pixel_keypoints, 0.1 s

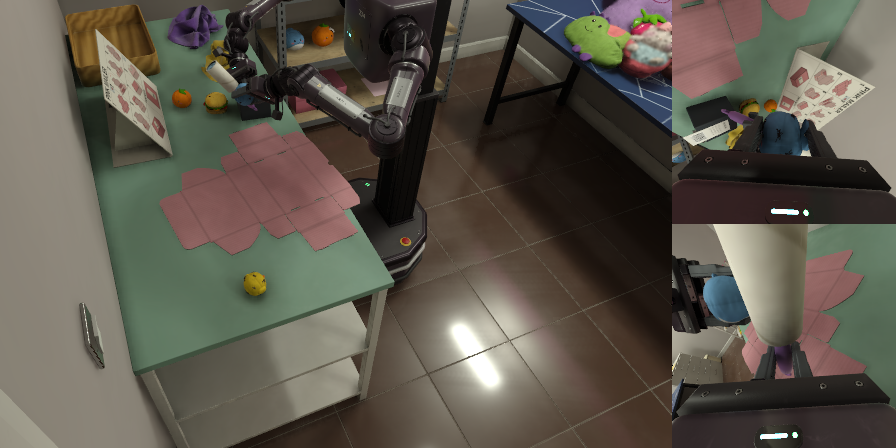R -306 -413 1775, 16 96 -24, -81 27 53, 20. L -287 -392 1670, -77 8 63, -63 -12 -76, 59. Base. Camera 2015, 4 -66 -75

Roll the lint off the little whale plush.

R398251515405296518400299512 L427311504396305512412325505 B500500500
